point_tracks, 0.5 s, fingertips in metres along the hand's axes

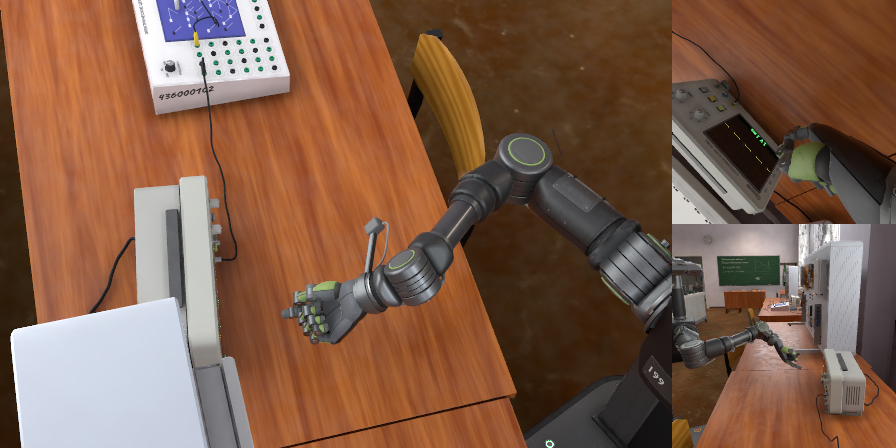R -76 131 1624, -99 9 -10, -5 47 88, 0, tips 33 71 87, 30 105 107, 6 46 63, -12 44 58, -26 42 54. Camera 1575, 4 -54 -84
0: (362.6, 300.0, 1.636)
1: (286.0, 305.1, 1.615)
2: (285.9, 310.2, 1.632)
3 thumb: (0.033, 0.071, 0.087)
4 index: (0.030, 0.105, 0.107)
5 middle: (0.006, 0.046, 0.063)
6 ring: (-0.012, 0.044, 0.058)
7 little: (-0.026, 0.042, 0.054)

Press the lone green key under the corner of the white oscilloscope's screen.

0: (362.6, 300.0, 1.636)
1: (286.0, 296.7, 1.587)
2: (285.7, 318.3, 1.660)
3 thumb: (0.020, 0.008, 0.115)
4 index: (0.025, 0.101, 0.110)
5 middle: (0.006, 0.087, 0.114)
6 ring: (-0.013, 0.073, 0.109)
7 little: (-0.028, 0.062, 0.091)
